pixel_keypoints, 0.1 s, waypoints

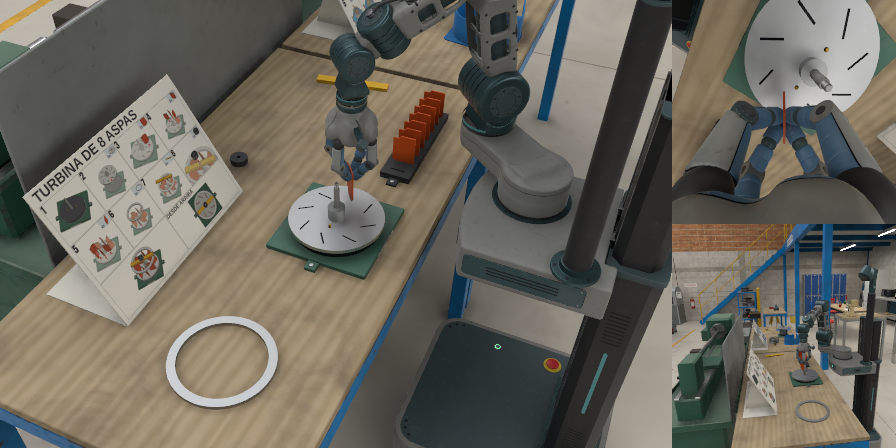R 31 -109 1522, 1 73 68, -83 -38 41, 4, tips 0 -11 157, 12 0 157, 0 12 157, -11 0 157. Base. Camera 1070, -1 -73 -68

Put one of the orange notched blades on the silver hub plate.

R514349502518423502510418501t500513492i478500486m500480488r520500487 B500500500
